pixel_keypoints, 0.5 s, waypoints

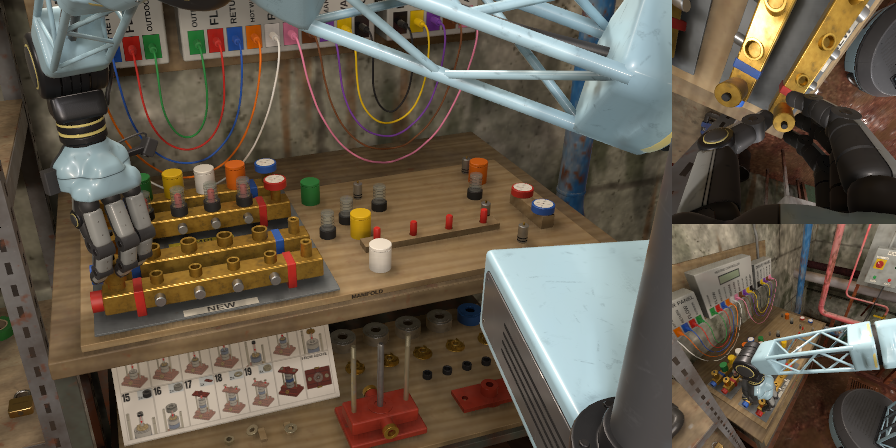R -313 47 1006, 6 89 45, 71 28 -65, 26, tips 0 -26 176, 30 11 178, 0 23 176, -30 10 178. Camera 630, -2 -88 -48

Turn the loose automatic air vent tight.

R258431499265539506288560493t500488499i500500500m500506498r500500500
